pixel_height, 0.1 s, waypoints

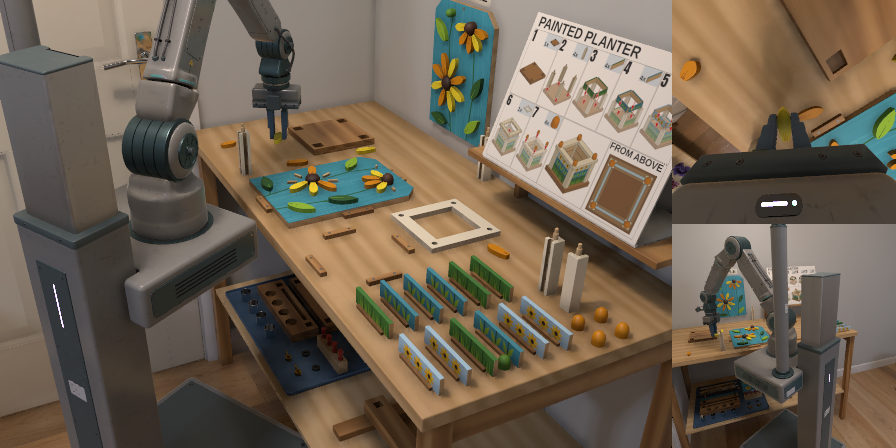R -145 667 1693, 0 100 1, 99 0 -12, 19. Base. Camera 739, 0 48 88, 100 1 0

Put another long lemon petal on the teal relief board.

R283133078500519500481 B500500500
